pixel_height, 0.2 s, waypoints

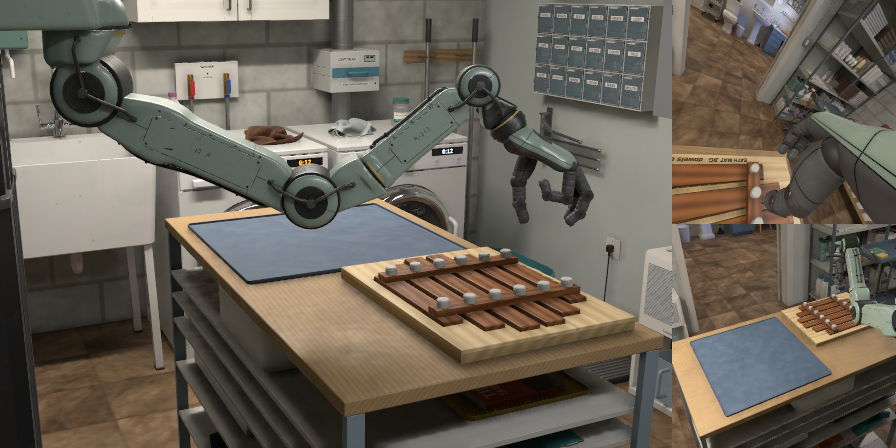R 373 384 1456, 4 100 -1, 99 -4 -17, 60, tips 19 16 149, 31 95 150, 8 96 150, -13 48 80. Base. Camera 568, 0 27 96, 100 0 0

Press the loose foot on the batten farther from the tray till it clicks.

done
